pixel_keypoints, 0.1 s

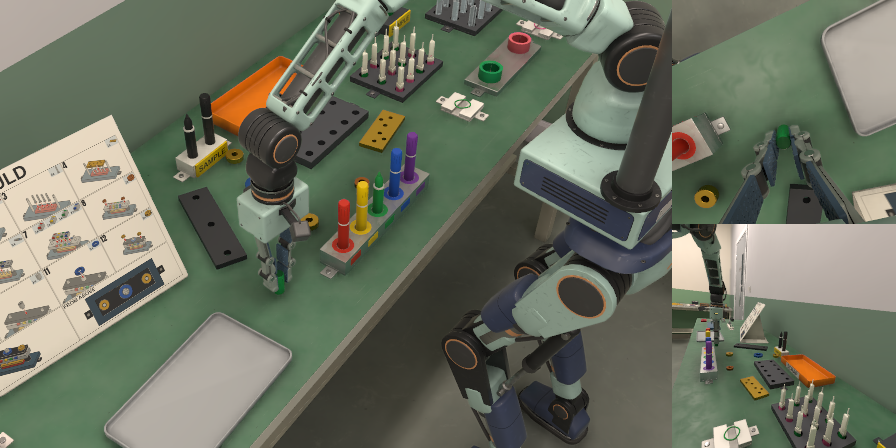R -95 82 1351, -1 72 70, -68 50 -53, 18. Base. Camera 1051, 1 -71 -70

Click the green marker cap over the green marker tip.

R439474487448548486436563490 B500500500
